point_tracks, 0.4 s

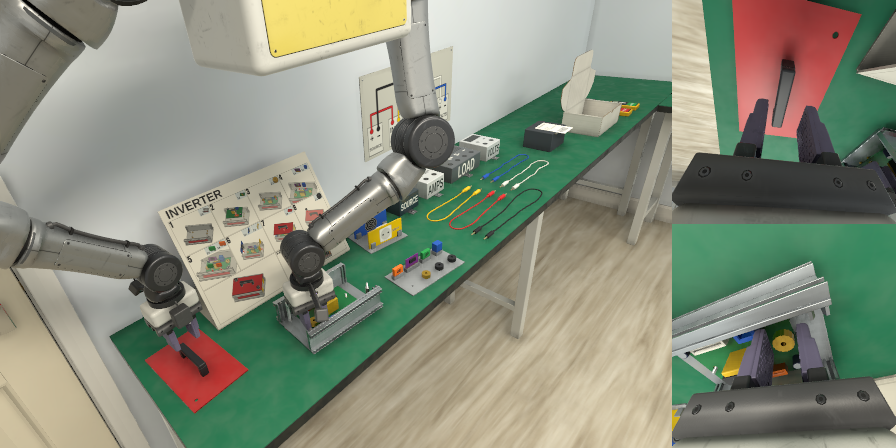R -49 204 937, 10 85 52, -87 33 -37, 28. L -312 227 873, 10 85 51, 67 -44 59, 34. Base. Camera 694, -10 -85 -52
0: (305.0, 273.3, 0.875)
1: (322.1, 312.2, 0.946)
2: (302.6, 321.1, 0.928)
10: (163.6, 289.0, 0.811)
11: (193.3, 327.0, 0.889)
12: (169.9, 342.6, 0.857)
base: (0.000, 0.000, 0.000)

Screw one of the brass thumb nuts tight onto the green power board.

0: (304.7, 273.4, 0.875)
1: (313.4, 309.2, 0.957)
2: (310.4, 324.8, 0.916)
10: (163.3, 289.1, 0.811)
11: (193.0, 327.1, 0.888)
12: (169.6, 342.8, 0.856)
